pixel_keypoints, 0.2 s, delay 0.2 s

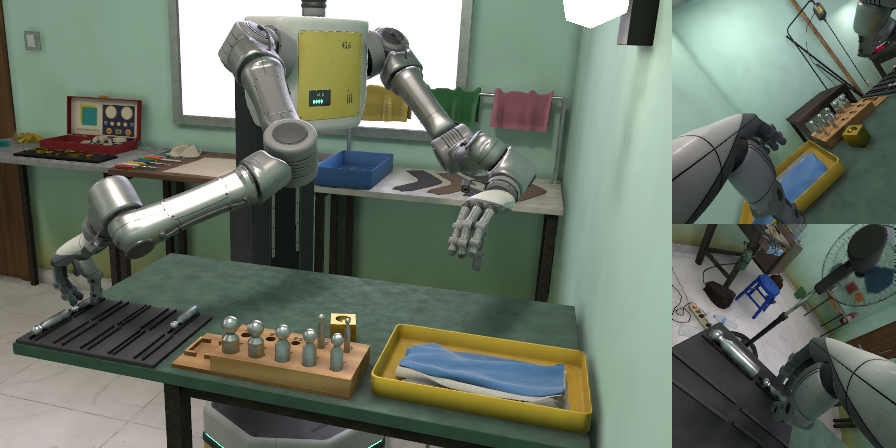R -475 139 1233, 5 87 49, -96 -10 27, 23, tips 15 31 134, 26 70 135, 7 71 135, -11 43 71. L 234 58 1173, -28 95 -17, 43 28 86, 93, tips 10 4 133, 25 -106 136, 6 -106 136, -11 -107 132. Base. Camera 1303, 2 -96 -28

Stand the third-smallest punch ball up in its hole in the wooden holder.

R235535503261618502239613504t500500500i500500500r500500499 L644453500636558502619535498t500500500m500500500r500500500 B500500500
